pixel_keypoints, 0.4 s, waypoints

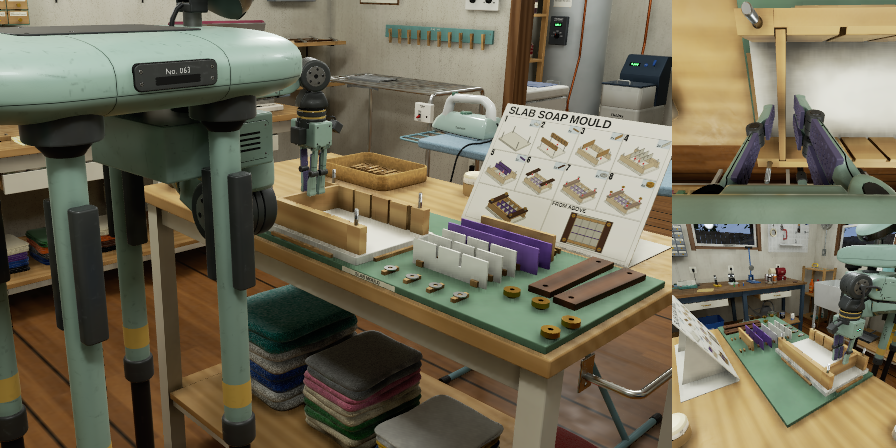R -57 -87 1622, -2 95 31, 66 25 -71, 24. Base. Camera 1354, 1 -95 -31

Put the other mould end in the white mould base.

R506331473500409477510417469 B500500500
